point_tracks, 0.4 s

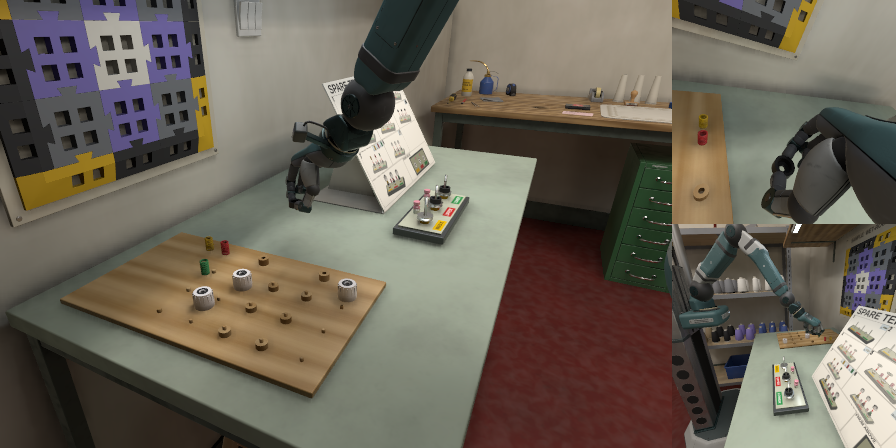R -71 -27 749, -29 91 30, -39 -39 83, 10, tips 18 29 106, 18 63 108, 7 45 65. Base. Camera 375, 0 -91 -42
0: (312.6, 140.9, 0.714)
1: (296.8, 210.7, 0.737)
2: (291.5, 204.4, 0.762)
3: (0.018, 0.029, 0.106)
4: (0.018, 0.063, 0.108)
5: (0.007, 0.045, 0.065)
base: (0.000, 0.000, 0.000)

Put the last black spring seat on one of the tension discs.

0: (372.1, 137.2, 0.739)
1: (351.7, 203.2, 0.767)
2: (348.1, 197.9, 0.791)
3: (0.017, 0.030, 0.105)
4: (0.019, 0.059, 0.107)
